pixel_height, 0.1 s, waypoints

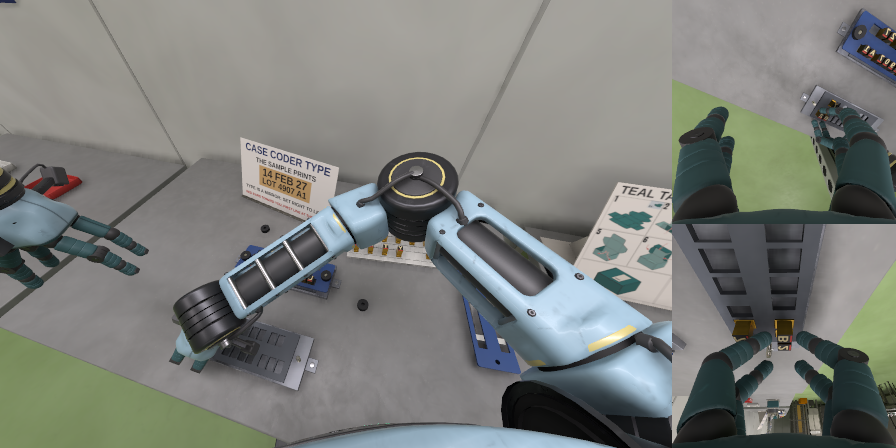R -264 486 132, -47 88 11, -25 -2 -97, 24, tips 19 -20 131, 19 20 131, -19 20 131, -19 -20 131. L -388 304 189, 0 100 0, 99 0 17, 112, tips 19 66 131, 19 -66 131, -19 -66 131, -19 66 131. Base. Camera 540, 0 74 67, 100 0 0

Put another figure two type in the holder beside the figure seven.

R201336062500500500501t500500500i500500500m500500499r500501500 L088264236500500500500 B500499501
